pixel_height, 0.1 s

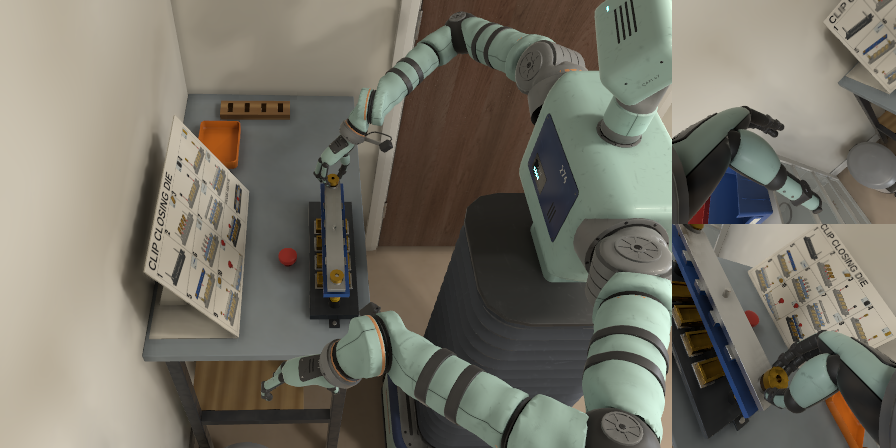R 47 1054 958, 2 100 0, -90 1 -44, 21, tips 11 22 104, 20 55 106, 5 55 105. L -6 872 360, 0 100 0, 100 0 3, 81, tips 13 10 103, 18 -89 104, 3 -90 105. Base. Camera 1195, 4 79 61, 100 -5 0

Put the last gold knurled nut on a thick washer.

R332177140500554501485t504516495i498487496m500493498 L302388323500500500500 B500500500
